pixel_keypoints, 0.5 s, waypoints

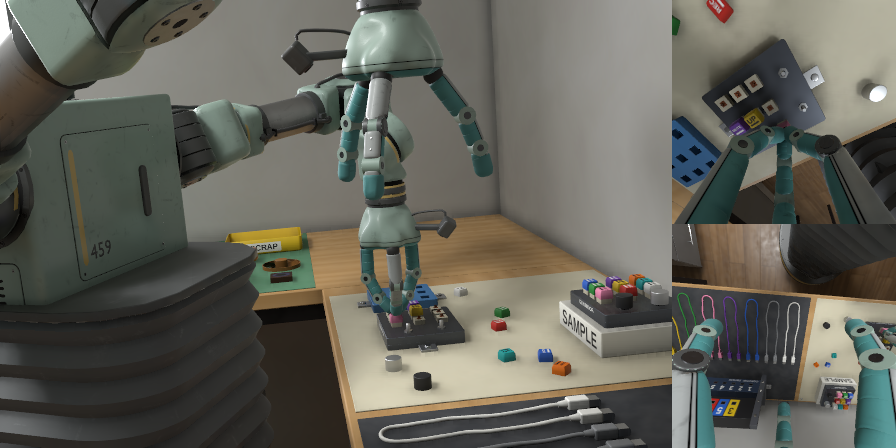R 62 -50 729, 9 98 18, 36 -20 91, 142, tips 0 -82 147, 71 41 147, -71 41 147. L 87 117 1115, 10 98 18, 4 17 -98, 0, tips 0 7 148, 5 -3 147, -7 -3 146. Base. Camera 374, -9 -98 -18

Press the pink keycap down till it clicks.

R558233501541442501588407501 L552496500559619499557612503t500487493i484509491m515508491 B500500500
